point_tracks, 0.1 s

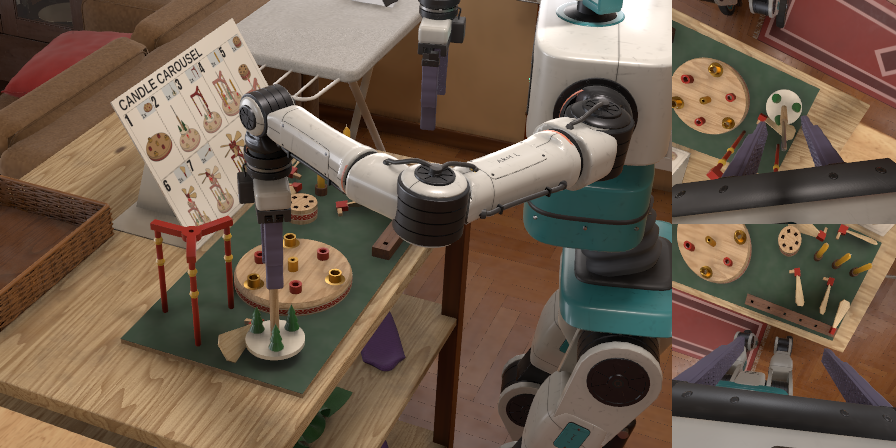R 168 -206 1929, 0 85 53, 20 -52 83, 128. L -94 65 1657, 0 85 53, 14 53 -84, 57. Base. Camera 1109, 0 -85 -53
0: (436.0, 38.4, 1.865)
1: (426.6, 122.7, 1.868)
2: (438.0, 85.5, 1.991)
10: (269.3, 197.0, 1.593)
11: (274.1, 281.4, 1.625)
12: (269.2, 252.4, 1.689)
base: (0.000, 0.000, 0.000)

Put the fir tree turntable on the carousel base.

0: (435.7, 38.4, 1.865)
1: (426.3, 122.7, 1.868)
2: (437.8, 85.5, 1.990)
10: (269.7, 207.9, 1.602)
11: (274.5, 291.5, 1.635)
12: (269.5, 262.2, 1.699)
